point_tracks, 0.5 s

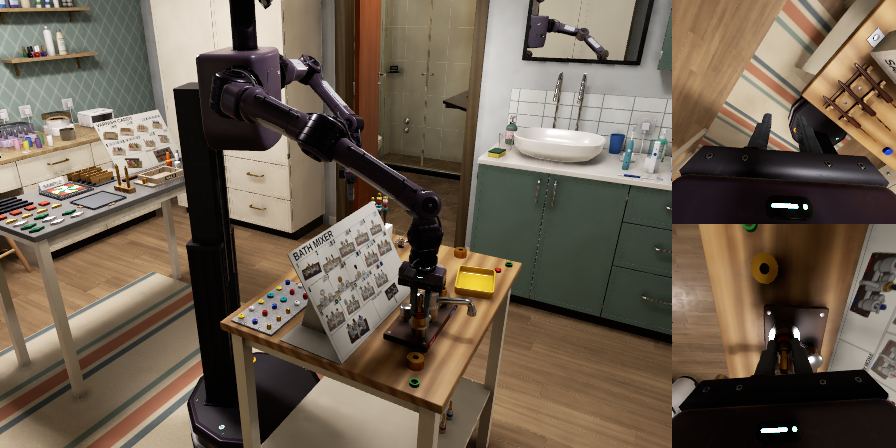R 215 219 1310, 1 92 39, -92 -15 37, 21. L 57 -112 2033, 1 92 40, 5 40 -92, 35. Base. Camera 814, -1 -92 -40
0: (421.7, 267.2, 1.263)
1: (427.0, 310.5, 1.302)
2: (411.3, 307.1, 1.317)
10: (349.4, 165.6, 1.986)
11: (349.8, 197.1, 2.008)
12: (348.8, 192.3, 2.059)
base: (0.000, 0.000, 0.000)

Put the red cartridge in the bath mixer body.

0: (421.7, 268.7, 1.264)
1: (426.0, 311.7, 1.304)
2: (412.3, 308.7, 1.318)
10: (349.2, 165.8, 1.983)
11: (349.7, 197.4, 2.005)
12: (348.5, 192.6, 2.055)
